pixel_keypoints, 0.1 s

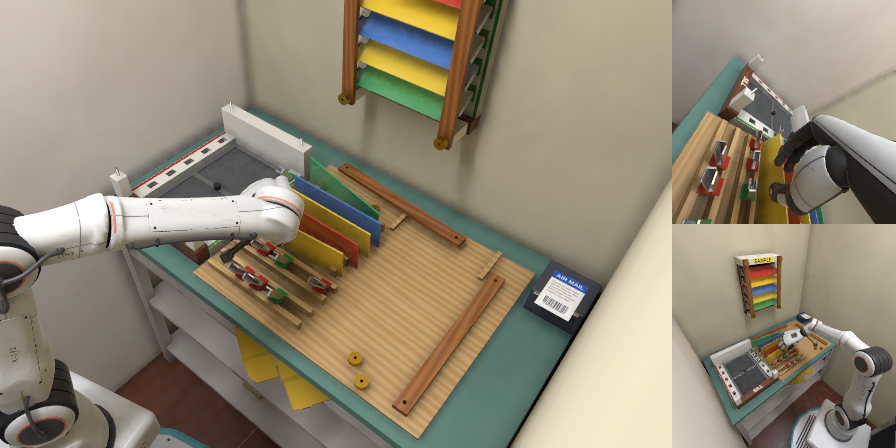R -137 17 1227, 19 46 87, -49 -72 49, 27, tips 22 42 177, 34 90 178, 9 91 177, -14 57 94, -30 55 84. Base. Camera 1034, 2 -70 -72

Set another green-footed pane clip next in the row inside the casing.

R424484504445534502435511503t500500500i500500500m500500500r500500500l500500500 B500500500
